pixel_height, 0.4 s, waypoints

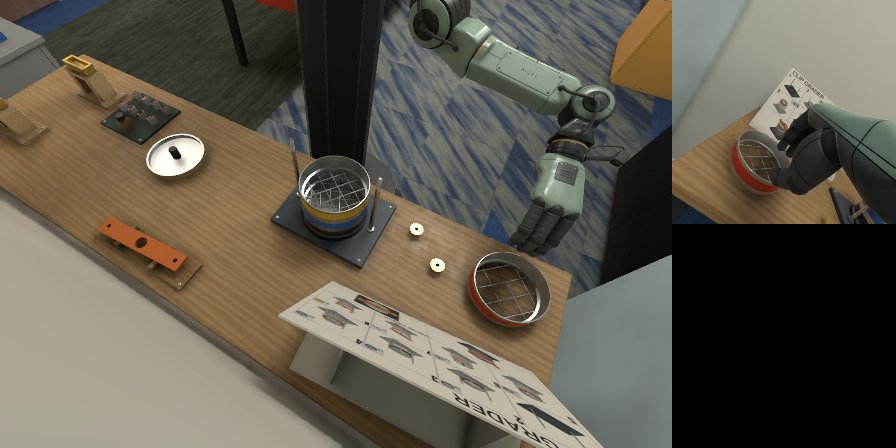R 390 552 279, -20 90 -38, -40 -43 -81, 30, tips 20 32 149, 27 81 150, 5 81 150, -16 81 145. Base. Camera 656, 0 87 50, 100 0 0

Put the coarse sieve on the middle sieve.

R532245091500496498501t500500500i500501500m500500500r500500500 B500500500
